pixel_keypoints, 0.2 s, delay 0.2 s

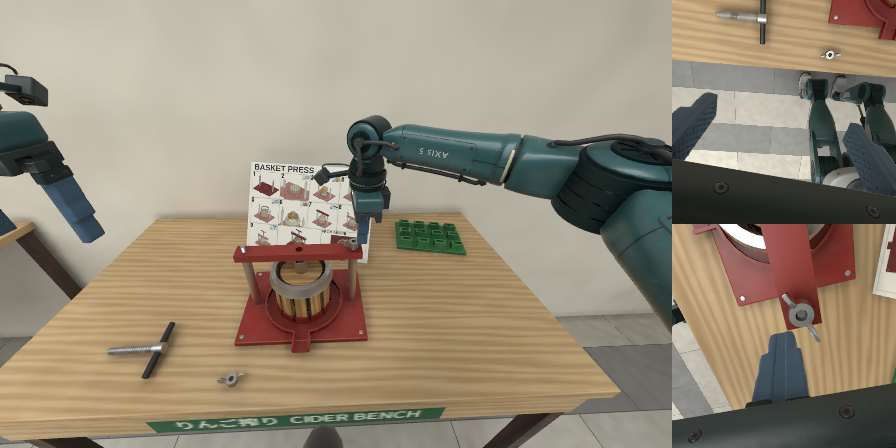R 56 28 521, 0 83 56, -4 -56 83, 0. L -340 4 282, 1 83 55, 99 5 -9, 110. Base. Head -2 34. Camera 552, 0 -83 -56

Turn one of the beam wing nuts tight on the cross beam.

R513450504511530502510521502 L128338501 B500500500 E500500
